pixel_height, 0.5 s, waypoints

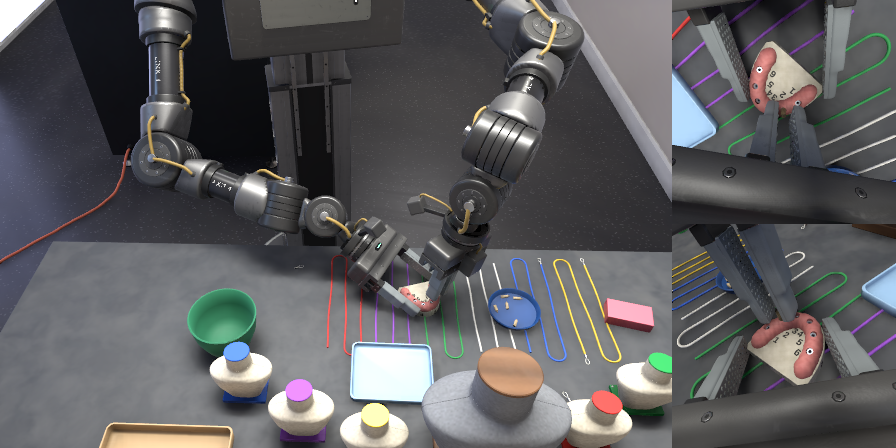R 132 741 602, 78 43 -46, -51 0 -86, 73. L 156 720 590, -20 98 -5, 74 18 65, 13. Camera 759, -1 69 72, 100 2 0

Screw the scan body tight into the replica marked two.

R421292017500500500488 L437289039501495500490
